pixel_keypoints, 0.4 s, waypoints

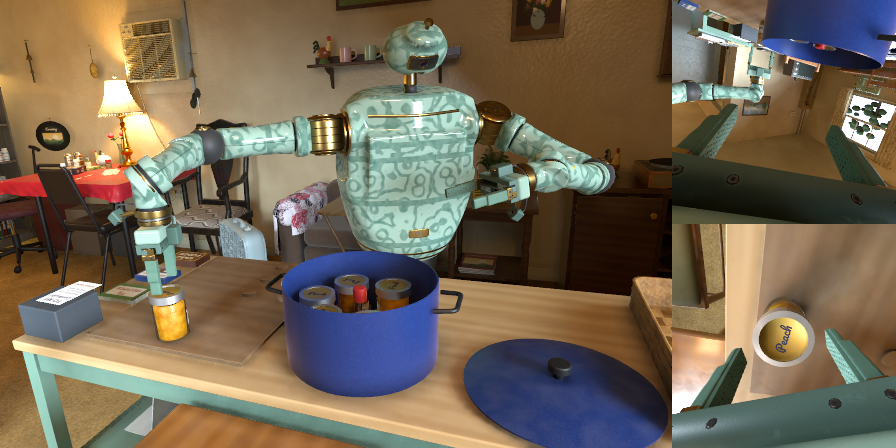R -353 113 965, 5 96 28, -3 -28 96, 86. L 267 -56 984, -94 28 -20, 28 25 -93, 96. Base. Camera 1282, -5 -96 -28

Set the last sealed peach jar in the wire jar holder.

R322519507322617507338585507 L675436500 B500500500
